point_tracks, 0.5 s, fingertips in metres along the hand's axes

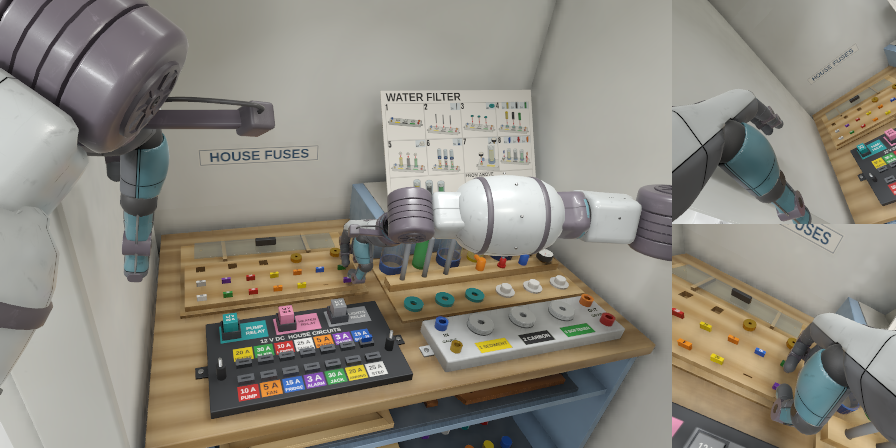R 30 105 993, -23 83 51, -27 -55 79, 9, tips 24 37 134, 27 79 135, 9 54 93. L -207 -14 460, -26 72 65, 32 70 -64, 119, tips 22 14 152, 30 -130 154, 6 -130 154. Base. Camera 650, 7 -85 -52
0: (362.6, 225.5, 0.932)
1: (350.5, 274.9, 0.981)
2: (346.6, 266.6, 1.004)
3 thumb: (0.024, 0.037, 0.134)
4 index: (0.027, 0.079, 0.135)
5 middle: (0.009, 0.054, 0.093)
10: (127.1, 105.0, 0.382)
11: (134.7, 260.3, 0.415)
12: (130.2, 167.1, 0.504)
13 thumb: (0.022, 0.014, 0.152)
14 index: (0.030, -0.130, 0.154)
15 middle: (0.006, -0.130, 0.154)
base: (0.000, 0.000, 0.000)

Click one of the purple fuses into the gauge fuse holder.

0: (361.8, 229.5, 0.936)
1: (349.9, 278.2, 0.986)
2: (346.1, 269.7, 1.009)
3 thumb: (0.024, 0.038, 0.134)
10: (127.0, 104.8, 0.381)
11: (134.7, 260.2, 0.415)
12: (130.2, 167.0, 0.504)
